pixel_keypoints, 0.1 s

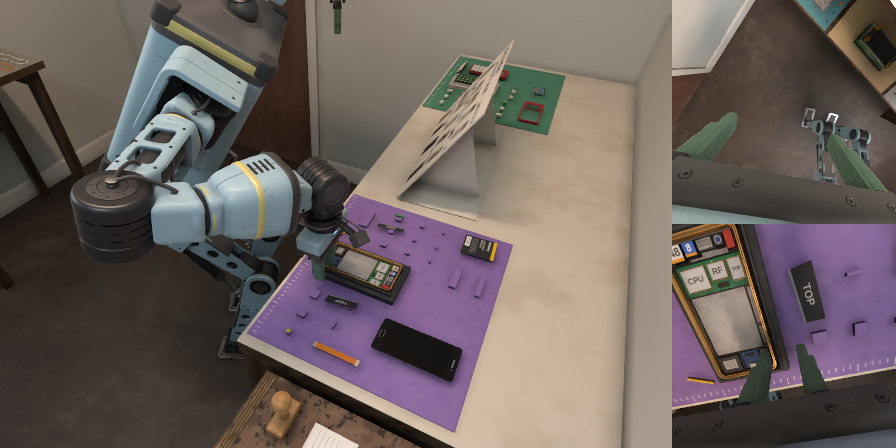R -23 86 876, 0 74 68, -46 60 -65, 31. L 4 -630 1392, 0 74 68, 1 68 -74, 110. Base. Camera 689, 0 -74 -68

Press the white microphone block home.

R488500512496551513482580509 L500141500501210500500189500
